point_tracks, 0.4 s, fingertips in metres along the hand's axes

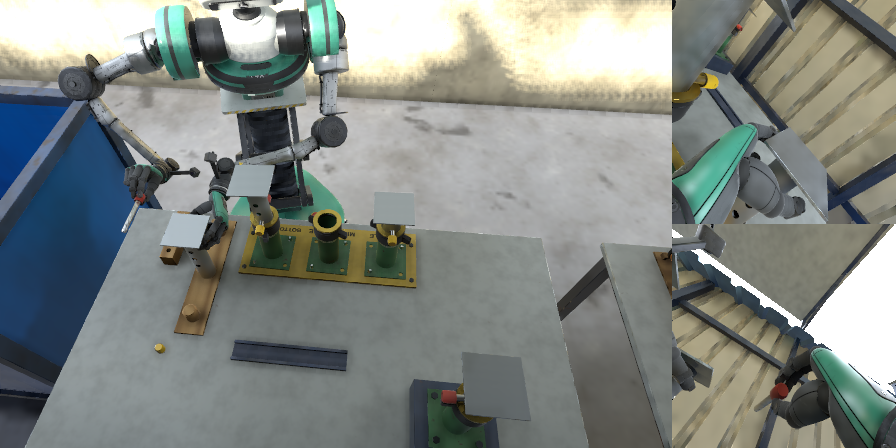R -525 -72 1107, -2 81 -58, -2 -58 -81, 14, tips 15 33 124, 24 63 125, 7 61 125, -10 42 56, -22 42 51. L -376 27 1073, -69 66 -30, -71 -56 42, 72, tips 15 -4 125, 24 -90 125, 6 -90 126, -10 -40 66, -22 -39 60. Base. Camera 1074, -1 -58 -81
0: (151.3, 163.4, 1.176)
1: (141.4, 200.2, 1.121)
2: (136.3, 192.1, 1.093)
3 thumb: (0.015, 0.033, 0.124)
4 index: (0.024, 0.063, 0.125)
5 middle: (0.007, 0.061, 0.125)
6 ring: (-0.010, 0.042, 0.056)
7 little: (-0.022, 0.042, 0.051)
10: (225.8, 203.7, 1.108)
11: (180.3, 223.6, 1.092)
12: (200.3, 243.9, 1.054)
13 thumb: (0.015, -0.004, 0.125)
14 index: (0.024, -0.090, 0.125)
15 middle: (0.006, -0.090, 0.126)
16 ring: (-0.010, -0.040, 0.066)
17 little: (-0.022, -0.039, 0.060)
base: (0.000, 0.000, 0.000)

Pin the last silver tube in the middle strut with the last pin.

0: (151.4, 163.3, 1.176)
1: (140.4, 198.3, 1.115)
2: (137.4, 193.6, 1.098)
3 thumb: (0.016, 0.049, 0.120)
4 index: (0.023, 0.055, 0.124)
5 middle: (0.006, 0.053, 0.123)
6 ring: (-0.010, 0.042, 0.057)
7 little: (-0.021, 0.041, 0.051)
10: (221.2, 207.5, 1.103)
11: (175.4, 227.6, 1.087)
12: (195.4, 248.1, 1.049)
14 index: (0.023, -0.090, 0.126)
17 little: (-0.021, -0.039, 0.060)
